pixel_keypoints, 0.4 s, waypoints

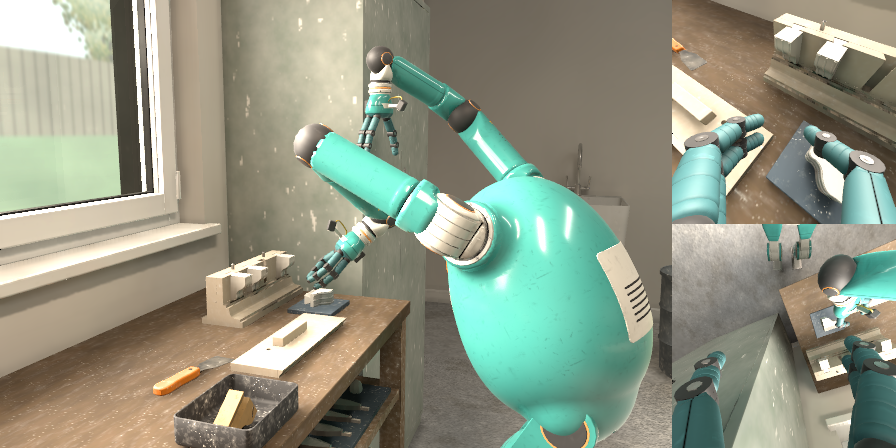R 116 -195 1605, 1 99 15, -63 12 -77, 126, tips 0 -75 146, 12 74 147, -12 74 147. L -53 132 1471, -75 66 -5, -20 -14 97, 43, tips 0 31 145, 12 -30 146, -12 -30 146. Base. Camera 448, 0 -99 -15

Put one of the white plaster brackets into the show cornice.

R543321500 L527530544490570554490578556t500500500i500501500m500501500 B500500500
